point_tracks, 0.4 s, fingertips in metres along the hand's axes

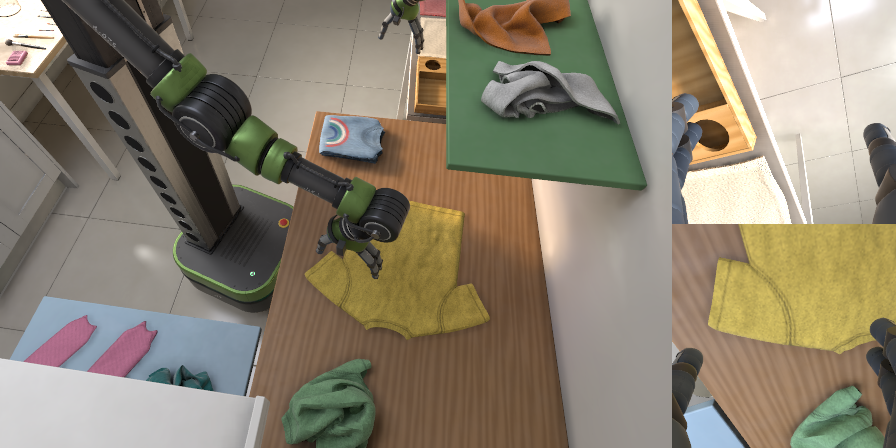R 28 81 910, 3 53 85, 92 31 -23, 124, tips 0 -71 146, 12 70 147, -12 70 147. L 214 -609 1321, 2 51 86, -87 -42 27, 123, tips 0 70 147, 12 -70 148, -12 -70 148. Base. Camera 1766, 0 -51 -86
0: (347.1, 231.5, 0.809)
1: (318.6, 248.0, 0.927)
2: (376.9, 269.0, 0.894)
3 thumb: (0.000, -0.071, 0.146)
4 index: (0.012, 0.070, 0.147)
5 middle: (-0.012, 0.070, 0.147)
10: (404.1, 4.5, 1.217)
11: (380.0, 33.6, 1.340)
12: (419.3, 46.4, 1.302)
13 thumb: (0.000, 0.070, 0.147)
14 index: (0.012, -0.070, 0.148)
15 middle: (-0.012, -0.070, 0.148)
base: (0.000, 0.000, 0.000)

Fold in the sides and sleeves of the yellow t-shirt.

0: (347.3, 231.5, 0.809)
1: (318.3, 247.9, 0.927)
2: (377.6, 269.2, 0.894)
3 thumb: (0.000, -0.073, 0.145)
4 index: (0.012, 0.072, 0.146)
5 middle: (-0.012, 0.072, 0.146)
10: (403.7, 4.6, 1.217)
11: (379.4, 33.5, 1.340)
12: (419.0, 46.8, 1.300)
13 thumb: (0.000, 0.073, 0.145)
14 index: (0.012, -0.072, 0.146)
15 middle: (-0.012, -0.072, 0.146)
